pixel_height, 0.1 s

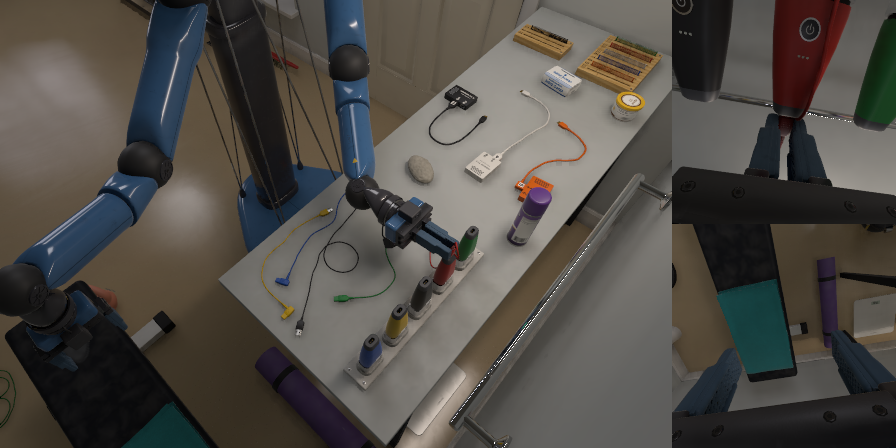R -482 785 277, 0 100 0, 69 0 72, 94. L 184 750 442, 72 -7 -69, 69 0 72, 14. Camera 900, -4 83 56, 100 4 0

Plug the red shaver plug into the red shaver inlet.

R095342114500500500500 L446252133503500502486
